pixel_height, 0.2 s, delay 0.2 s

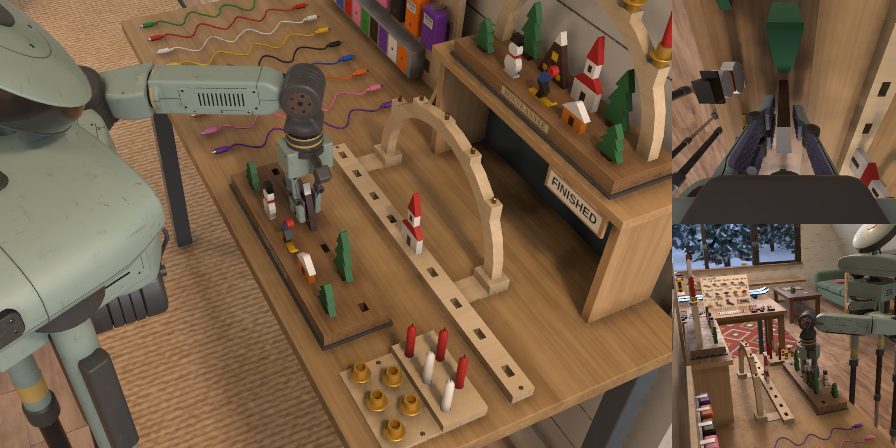R -47 935 1031, 0 100 0, 90 -1 43, 23. Base. Camera 1004, 0 69 72, 100 -1 0

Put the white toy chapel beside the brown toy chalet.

R319204110500500500505 B500500500
